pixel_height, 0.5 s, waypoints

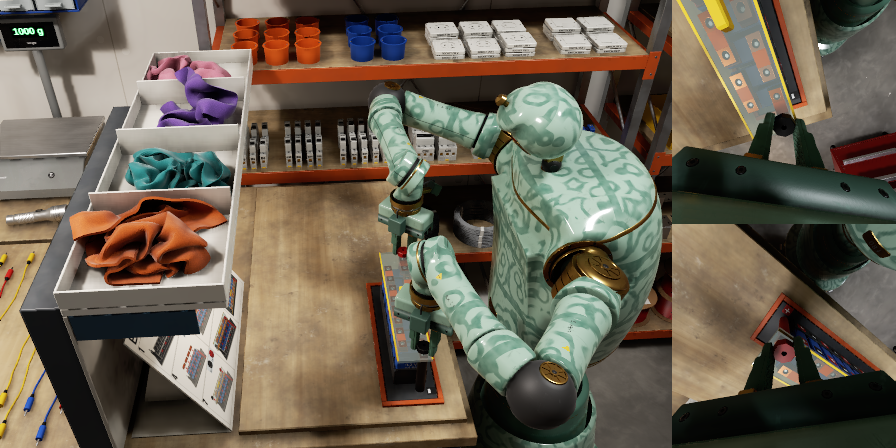R 135 928 1104, 0 100 0, 80 0 -60, 25. L 150 925 825, 0 100 0, 88 0 -48, 25. Base. Camera 1077, -1 61 79, 100 2 0

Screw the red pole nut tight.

R402251148501639500492 L423345152501632500492 B500500500
